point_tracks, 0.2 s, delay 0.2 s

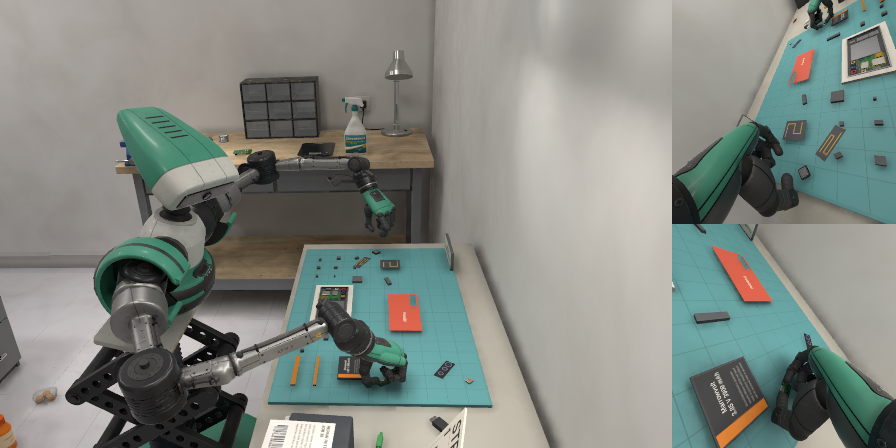R 98 329 1098, 4 92 40, 90 -21 38, 7, tips 18 31 106, 18 62 108, 6 44 74, -10 40 66, -22 39 59. L 125 34 1610, 4 91 40, -57 -31 76, 16, tips 17 -25 107, 17 -69 107, 6 -44 74, -10 -40 66, -21 -39 60. Base. Camera 752, -4 -91 -40
0: (381.9, 334.1, 1.050)
1: (376.6, 384.7, 1.092)
2: (387.8, 380.6, 1.103)
3: (0.018, 0.031, 0.106)
4: (0.018, 0.062, 0.108)
5: (0.006, 0.044, 0.074)
6: (-0.010, 0.040, 0.066)
7: (-0.022, 0.039, 0.059)
10: (375.9, 197.1, 1.561)
11: (372.5, 232.2, 1.623)
12: (379.9, 236.1, 1.596)
13: (0.017, -0.025, 0.107)
14: (0.017, -0.069, 0.107)
15: (0.006, -0.044, 0.074)
16: (-0.010, -0.040, 0.066)
17: (-0.021, -0.039, 0.060)
base: (0.000, 0.000, 0.000)

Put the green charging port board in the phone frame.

0: (381.9, 334.3, 1.050)
1: (378.0, 384.4, 1.094)
2: (386.4, 381.3, 1.102)
3: (0.018, 0.036, 0.106)
4: (0.019, 0.054, 0.108)
7: (-0.021, 0.040, 0.059)
10: (375.9, 197.2, 1.561)
11: (372.5, 232.3, 1.624)
12: (380.0, 236.2, 1.596)
14: (0.017, -0.068, 0.108)
